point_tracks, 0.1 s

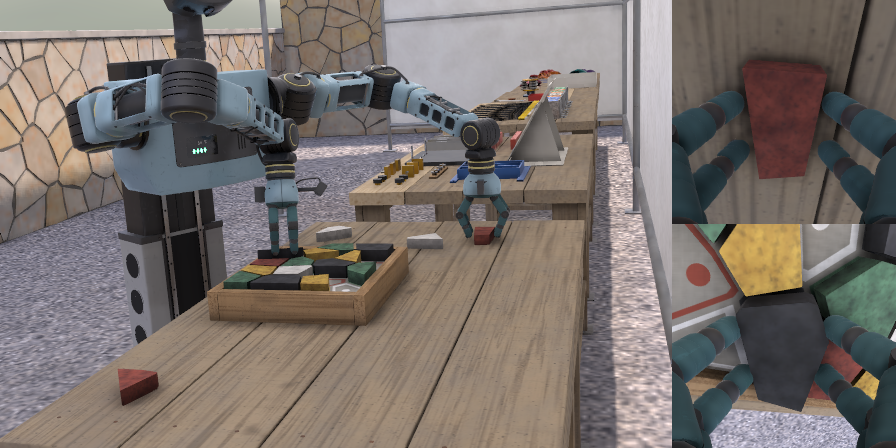R -102 46 1658, 6 100 -3, 7 -3 -100, 49, tips 19 -33 131, 19 32 131, -19 28 131, -19 -29 131. L 338 13 1918, 7 97 21, 97 -2 -25, 48, tips 19 31 131, 19 -33 131, -19 -32 131, -19 32 131. Base. Camera 464, -7 -98 -21
0: (280.1, 185.8, 1.661)
1: (283.3, 246.3, 1.692)
2: (283.8, 246.2, 1.624)
3: (0.019, -0.033, 0.131)
4: (0.019, 0.032, 0.131)
5: (-0.019, 0.028, 0.131)
6: (-0.019, -0.029, 0.131)
10: (480.8, 177.2, 1.892)
11: (497.6, 228.7, 1.909)
12: (467.6, 229.1, 1.926)
13: (0.019, 0.031, 0.131)
14: (0.019, -0.033, 0.131)
15: (-0.019, -0.032, 0.131)
16: (-0.019, 0.032, 0.131)
base: (0.000, 0.000, 0.000)

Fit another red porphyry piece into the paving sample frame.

0: (279.9, 187.5, 1.662)
1: (283.2, 247.9, 1.686)
2: (283.6, 247.9, 1.633)
3: (0.019, -0.029, 0.131)
4: (0.019, 0.025, 0.130)
5: (-0.019, 0.022, 0.130)
6: (-0.019, -0.021, 0.130)
10: (480.7, 177.2, 1.893)
11: (495.6, 228.7, 1.911)
12: (469.4, 229.1, 1.925)
13: (0.019, 0.026, 0.131)
14: (0.019, -0.028, 0.131)
15: (-0.019, -0.027, 0.131)
16: (-0.019, 0.027, 0.131)
